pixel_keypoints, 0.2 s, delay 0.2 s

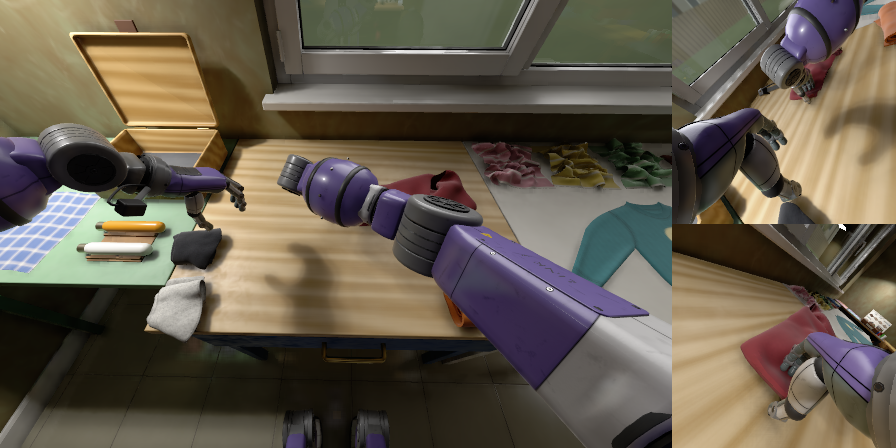R 26 -36 650, 8 58 81, 92 -36 16, 51, tips 15 14 124, 21 80 125, 4 80 125, -12 80 122. L -240 -19 482, 0 61 80, -67 59 -45, 60, tips 15 -9 124, 21 -85 126, 4 -84 126, -13 -85 122. Base. Head 0 53. Camera 1293, 0 -61 -79

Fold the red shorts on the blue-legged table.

R506435501499486502517475500t500506500i500495500m500495500r500495500 L361419499372499503403471496t500500500i500500500m500500500r500500500 B500500500
